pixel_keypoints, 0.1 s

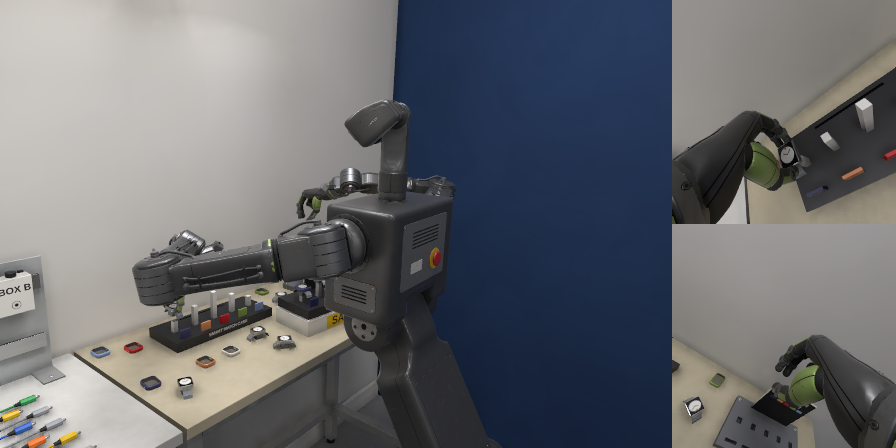R -104 -24 1689, -33 84 43, -73 -51 45, 16, tips 15 31 125, 24 62 125, 6 62 125, -10 40 66, -22 39 59. L -449 222 1373, -5 97 23, 76 19 -62, 35, tips 15 -21 124, 24 -70 126, 6 -71 125, -10 -43 56, -22 -42 51. Base. Camera 657, 3 -97 -23

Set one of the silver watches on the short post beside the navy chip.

R480442500473493499464483501t500500500i500500500m500500500r500500500l500500500 L336560501342625504333618497t501489498i499507498m500505498r500500500l501501500 B500500500
